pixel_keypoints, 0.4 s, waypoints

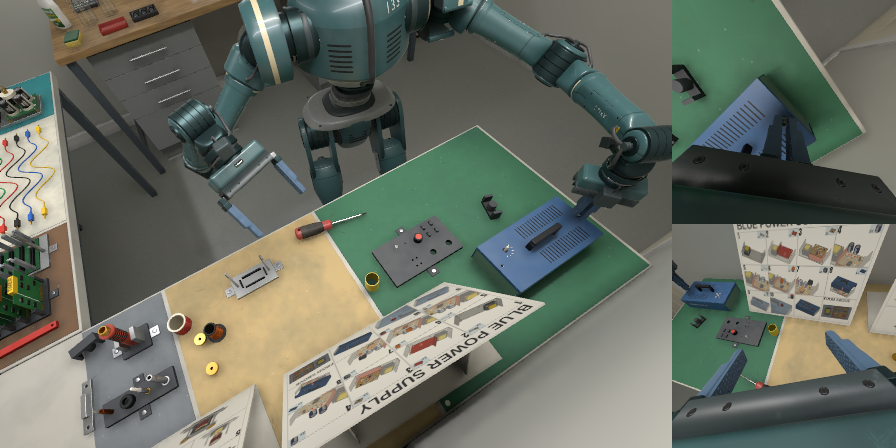R -109 -28 604, 66 70 25, -60 70 -37, 110. L 562 -29 731, 9 52 85, 91 31 -28, 7. Base. Camera 747, -9 -52 -85

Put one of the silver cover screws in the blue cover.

R395405499464442499418513499 L775431502746482504736478501 B500500500
